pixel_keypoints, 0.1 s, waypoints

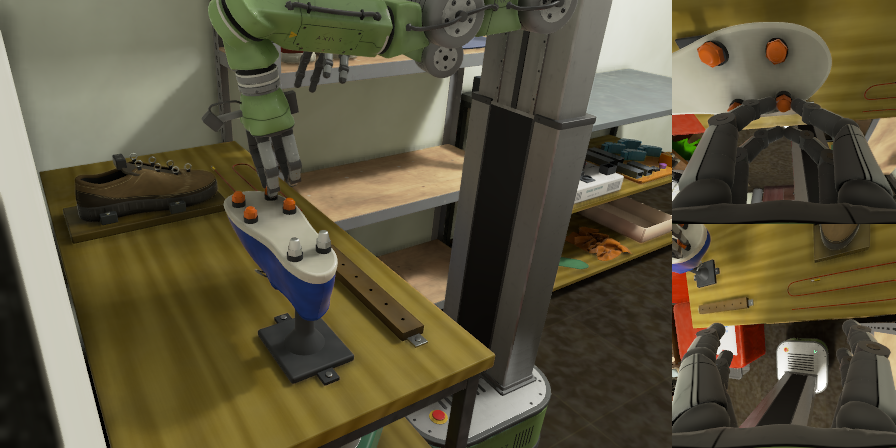R -35 -307 1158, -19 98 0, -45 -9 89, 126, tips 18 -74 147, 18 74 147, -18 74 147, -18 -74 147. L -89 -67 856, 13 84 52, -38 -44 81, 15, tips 18 15 147, 18 -16 147, -18 -7 144, -18 8 143. Base. Camera 538, 2 -88 -47

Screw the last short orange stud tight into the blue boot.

R493201499498276499469291499 L428324496429425500449434511t500503500i500497500m500497500r500503500 B500500500
